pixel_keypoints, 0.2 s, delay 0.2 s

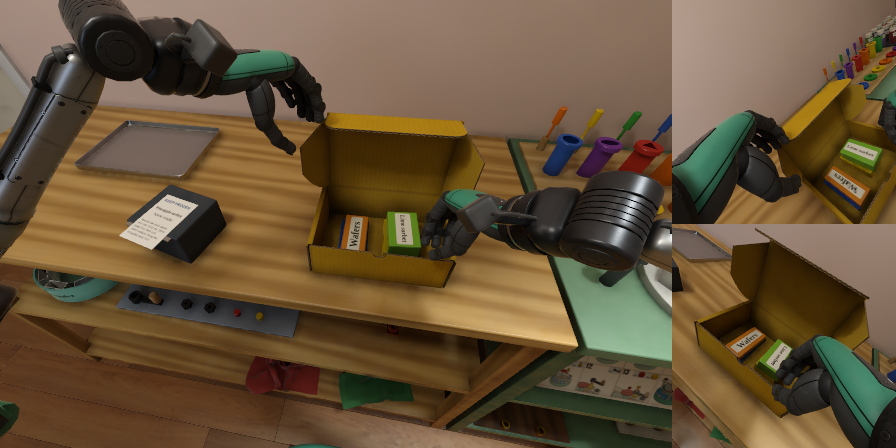R 144 34 453, -26 61 75, -12 -79 60, 8, tips 16 36 123, 20 61 126, 4 57 125, -13 54 121, -26 58 109. L -47 -129 418, 35 53 77, -55 79 -29, 46, tips 15 -17 124, 21 -78 125, 4 -78 125, -12 -78 122, -27 -81 109. Base. Head 9 43. Camera 1337, -1 -67 -74

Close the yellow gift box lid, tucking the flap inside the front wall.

R722360373663504357635449415t499479501i501517500m500520501r500522500l498522500 L400178624428336556465300554t500501500i500500500m500500500r500500500l500500500 B500500500
